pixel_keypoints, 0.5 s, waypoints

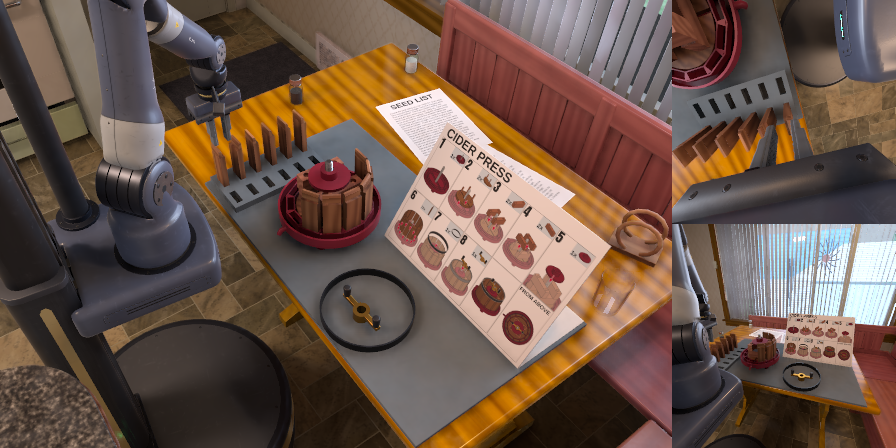R -265 -200 1451, 1 68 73, -82 42 -38, 22. Base. Camera 1862, 0 -68 -73

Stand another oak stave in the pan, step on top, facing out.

R371309520387368519371378519 B500500500
